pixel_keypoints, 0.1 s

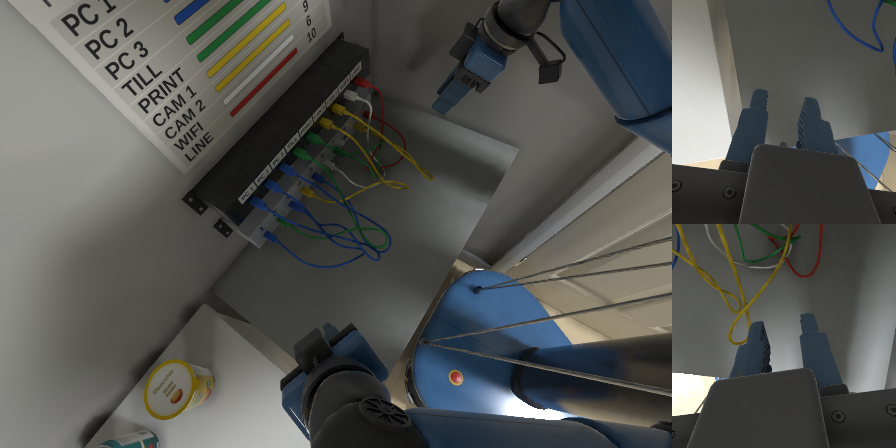R 192 -222 539, -28 31 91, 37 -84 39, 28. L -20 158 400, -18 4 98, 79 -59 17, 28. Base. Camera 1464, -13 -42 -90

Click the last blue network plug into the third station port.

R693210520632310516636283515 L501746500 B500500500
